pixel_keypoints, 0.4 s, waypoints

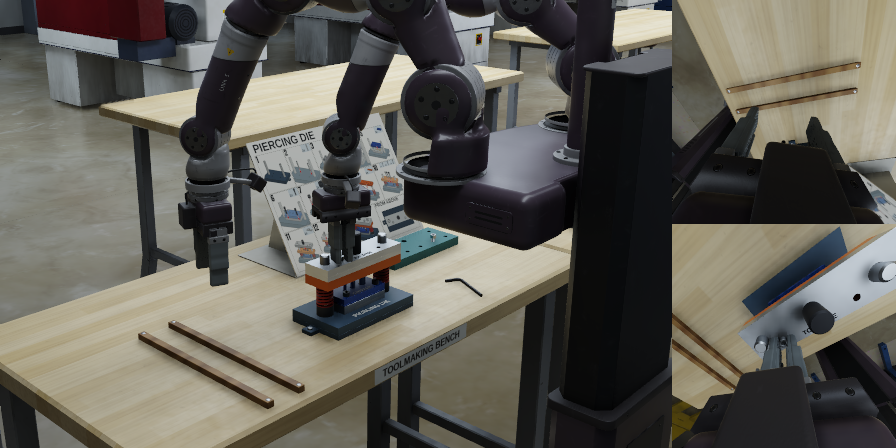R 10 55 1645, 1 94 33, 92 -14 37, 11. L -201 73 1468, 0 94 33, -41 -31 86, 70. Base. Camera 736, 0 -94 -33

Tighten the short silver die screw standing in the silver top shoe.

R504449500492545502517543497 L372460500368551500384580500 B500500500
